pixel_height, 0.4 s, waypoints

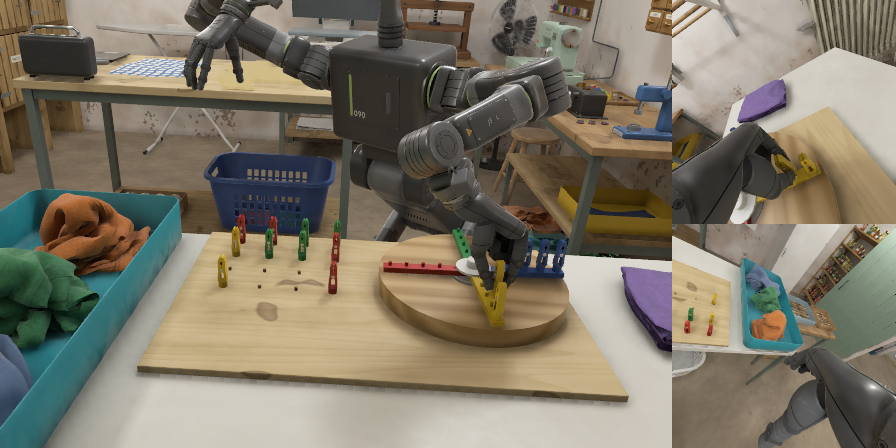R -245 237 1235, 0 100 0, -62 0 -78, 96, tips 15 -12 123, 21 106 124, 4 106 125, -13 107 122, -28 104 102. L 259 413 712, 5 98 -16, -100 4 -7, 0, tips 15 -36 124, 16 -57 125, 6 -45 63, -10 -43 56, -22 -42 50. Base. Camera 510, 2 42 91, 100 -4 0

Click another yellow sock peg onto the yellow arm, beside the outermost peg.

R219080273 L494288083501502500500t501489496i502511496m500501500r500501500l500500500 B500500500
